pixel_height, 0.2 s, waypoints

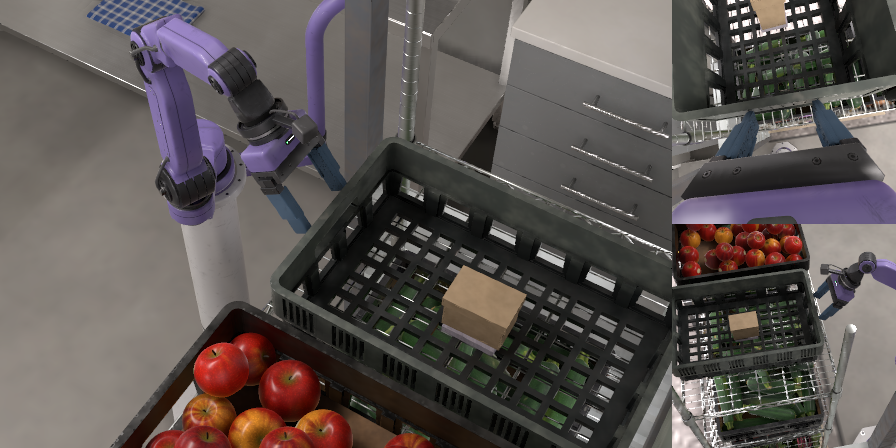R -29 1044 846, 48 82 -31, -54 0 -84, 76. Camera 1147, 0 79 61, 100 0 0

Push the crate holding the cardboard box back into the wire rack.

R320204103500500500500
